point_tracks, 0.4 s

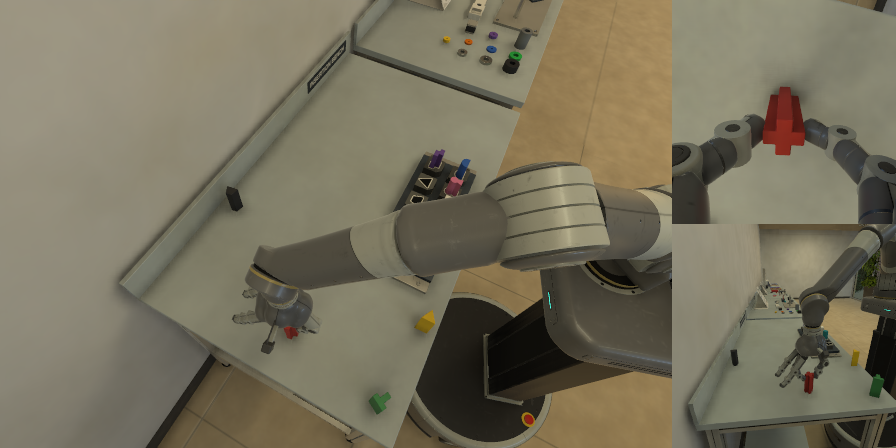R -106 225 851, -3 53 85, -95 -28 14, 29, tips 0 -27 175, 30 115 165, 0 25 177, -30 119 162. Base. Camera 927, 3 -52 -85
0: (284.0, 303.7, 0.749)
1: (298.5, 325.0, 0.848)
2: (278.8, 318.3, 0.854)
3: (0.000, -0.027, 0.175)
4: (0.030, 0.115, 0.165)
5: (0.000, 0.025, 0.177)
6: (-0.030, 0.119, 0.162)
base: (0.000, 0.000, 0.000)

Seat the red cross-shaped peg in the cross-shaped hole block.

0: (294.7, 285.3, 0.719)
1: (304.8, 308.5, 0.819)
2: (290.7, 303.5, 0.824)
3: (0.000, -0.013, 0.171)
4: (0.030, 0.108, 0.169)
5: (0.000, 0.004, 0.170)
6: (-0.030, 0.106, 0.170)
